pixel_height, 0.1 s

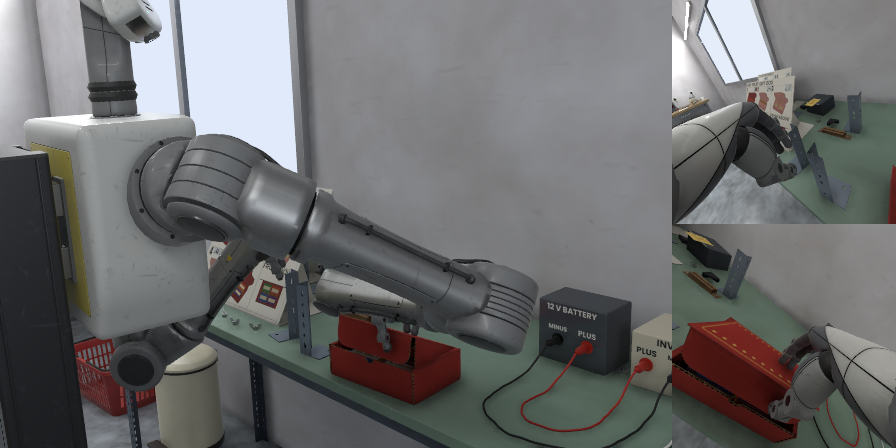R 95 504 1272, 9 99 10, 69 -13 71, 60, tips 12 12 134, 25 87 135, 7 88 136, -11 43 71. L -142 404 1427, 28 91 29, 14 26 -96, 24, tips 15 -31 135, 25 -71 135, 7 -71 135, -11 -43 71. Base. Camera 613, -1 22 98, 100 5 0

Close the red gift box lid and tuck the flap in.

R398335106500500501485t501508500i500500500m500498500r500501500 L277267209t500500500r500500499 B500500500
